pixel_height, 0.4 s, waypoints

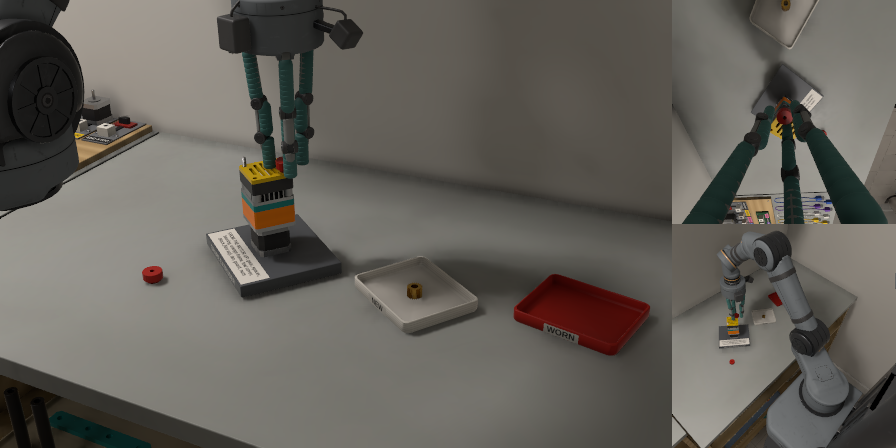R -70 392 939, 0 100 0, 20 -1 -98, 30. Base. Camera 535, -1 46 89, 100 3 0

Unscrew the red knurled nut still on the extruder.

R286157143500611500501 B500500500
